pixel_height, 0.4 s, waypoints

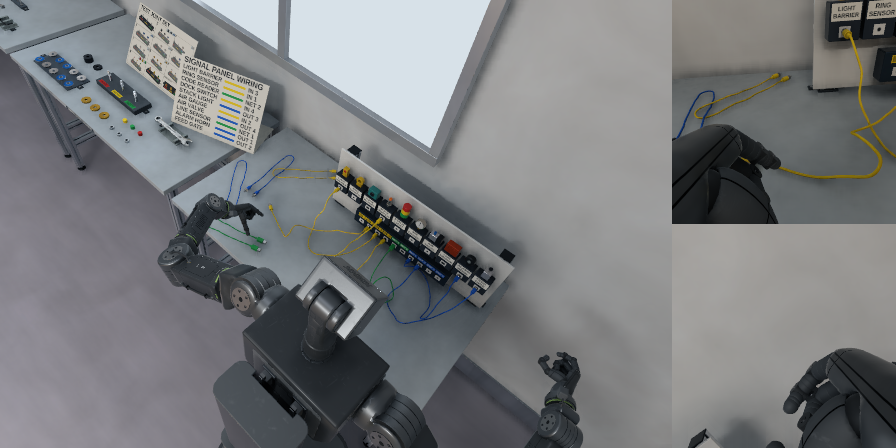R 675 1002 399, -21 26 94, 98 0 22, 14, tips 14 21 90, 15 58 92, 5 36 63, -8 34 55, -18 33 50. L -134 1299 957, 54 81 -24, -40 0 -91, 60, tips 13 11 103, 13 -88 104, 5 -37 62, -9 -33 56, -18 -33 50. Base. Camera 1390, 10 79 60, 99 -13 0

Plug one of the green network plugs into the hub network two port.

R550353388t500499500m500500500r500500500l500500500 L251228053500500500485t500489498i500512493m500500501r500500501l500500500 B500500500
